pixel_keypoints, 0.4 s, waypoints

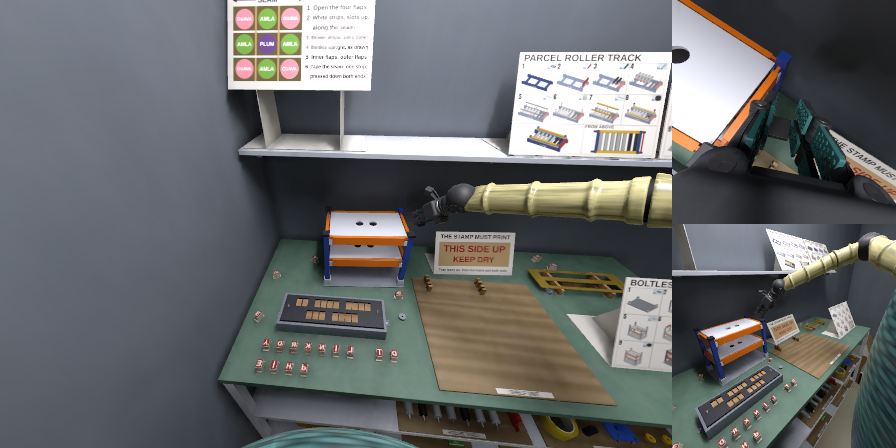R 334 -27 886, -16 21 96, 96 -18 20, 26. Base. Camera 806, 0 -81 -58

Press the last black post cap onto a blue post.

R576456577563465577571464566
